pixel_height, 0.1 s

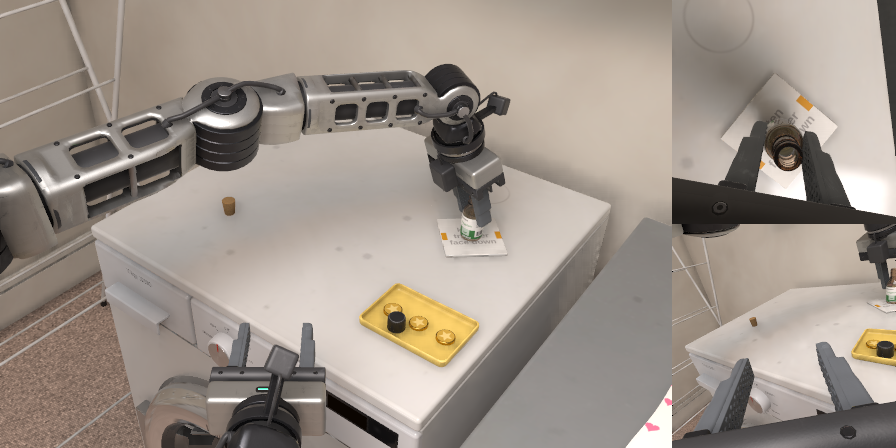R -66 569 579, 1 9 100, 100 0 -1, 56. L 197 615 882, 27 95 15, 49 0 -87, 31. Camera 667, 0 59 81, 100 0 0

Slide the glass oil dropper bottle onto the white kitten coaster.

R275335098 L473210050500500500490
